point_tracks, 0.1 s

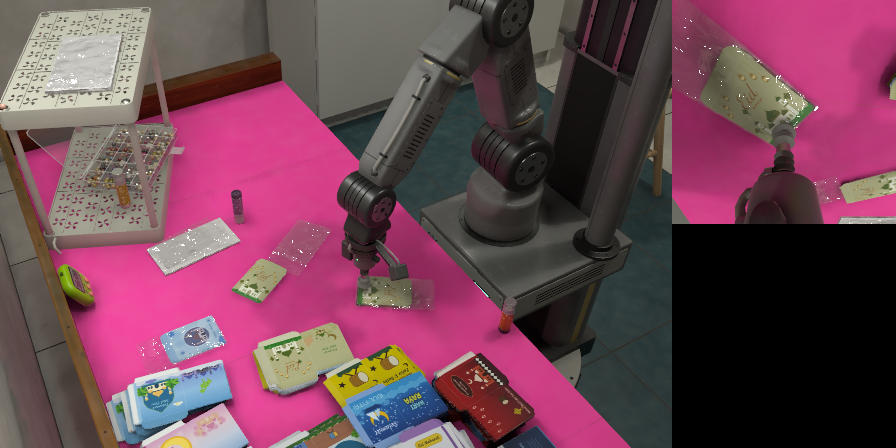R 50 106 1278, 1 74 67, -66 50 -55, 40. Base. Camera 953, 0 -74 -67
0: (364.5, 233.4, 1.198)
1: (373.8, 273.6, 1.295)
2: (352.1, 292.1, 1.262)
base: (0.000, 0.000, 0.000)

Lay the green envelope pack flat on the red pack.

0: (349.2, 224.6, 1.171)
1: (362.0, 267.8, 1.265)
2: (335.3, 283.4, 1.238)
